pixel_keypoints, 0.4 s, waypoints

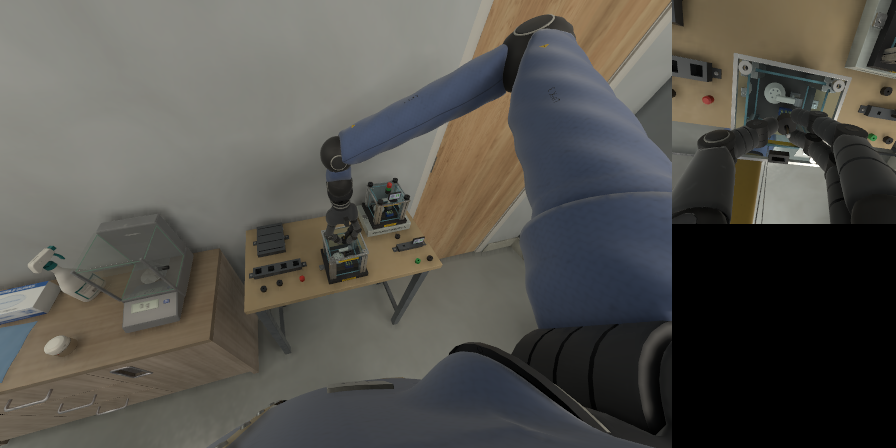R 28 53 857, 7 65 76, 93 -32 19, 13, tips 0 -18 176, 15 18 178, -15 17 178. Base. Head -14 48. Camera 857, 0 -67 -75

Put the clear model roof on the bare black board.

R505490505504522506509519503t500523489i500482492m500483493 B500500500 E500500
